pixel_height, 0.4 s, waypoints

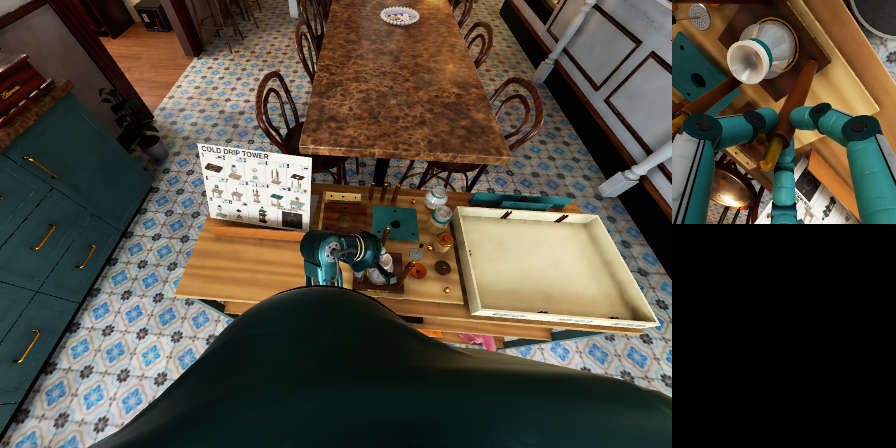R 79 634 272, 17 96 22, -96 21 -20, 14, tips 0 -15 150, 13 7 151, -13 8 151. Base. Head -11 59. Camera 869, 0 85 52, 100 0 0

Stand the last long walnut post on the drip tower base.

R363260224502500501506t500526483i469482475m532480473 B500500500
